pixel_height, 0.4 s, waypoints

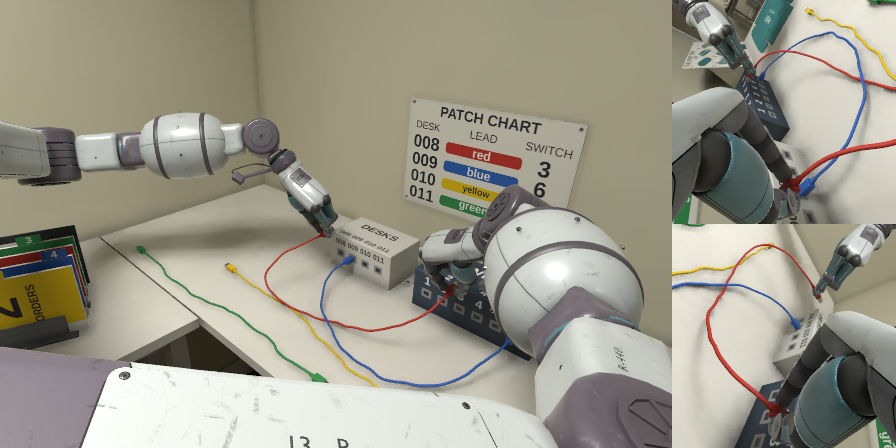R 223 481 719, 25 90 35, -76 -5 65, 2, tips 20 42 153, 24 72 155, 9 56 78. L -25 479 953, 34 91 25, -68 5 73, 2, tips 21 -42 153, 24 -73 154, 9 -56 79. Base. Camera 611, 0 44 90, 100 -1 0

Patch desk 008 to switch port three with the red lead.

R448300094500504502498t502507498i501492498m500500500 L324241094499493498499t503492498i501507498m500500500 B500500500
